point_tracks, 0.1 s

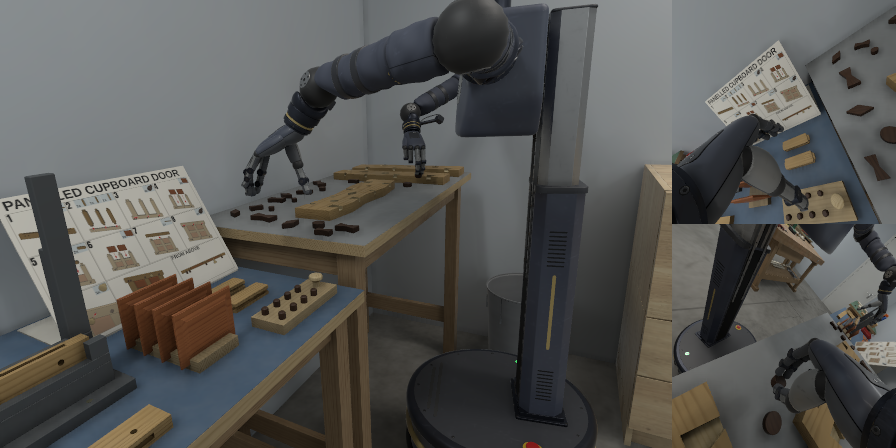R 285 -185 1452, 4 98 22, -5 22 -97, 13, tips 16 35 123, 24 61 125, 6 65 126, -11 43 56, -22 42 51. L -115 -73 878, 5 96 27, 95 3 -30, 96, tips 15 12 123, 21 -106 124, 4 -106 125, -13 -107 122, -28 -104 102. Base. Camera 1133, -5 -96 -27
0: (417.6, 133.7, 1.426)
1: (417.0, 168.8, 1.468)
2: (418.4, 169.7, 1.436)
3: (0.016, 0.035, 0.123)
4: (0.024, 0.061, 0.125)
5: (0.006, 0.065, 0.126)
6: (-0.011, 0.043, 0.056)
7: (-0.022, 0.042, 0.051)
10: (274.3, 129.2, 0.846)
11: (305.5, 188.2, 0.861)
12: (254.7, 187.8, 0.896)
13: (0.015, 0.012, 0.123)
14: (0.021, -0.106, 0.124)
15: (0.004, -0.106, 0.125)
16: (-0.013, -0.107, 0.122)
17: (-0.028, -0.104, 0.102)
base: (0.000, 0.000, 0.000)

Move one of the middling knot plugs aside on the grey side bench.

0: (421.4, 138.1, 1.460)
1: (421.0, 172.4, 1.497)
2: (421.9, 173.0, 1.477)
3: (0.016, 0.043, 0.120)
4: (0.023, 0.057, 0.123)
5: (0.006, 0.058, 0.123)
6: (-0.010, 0.043, 0.056)
7: (-0.021, 0.041, 0.051)
10: (274.2, 129.2, 0.846)
11: (305.5, 188.2, 0.861)
12: (254.6, 187.9, 0.896)
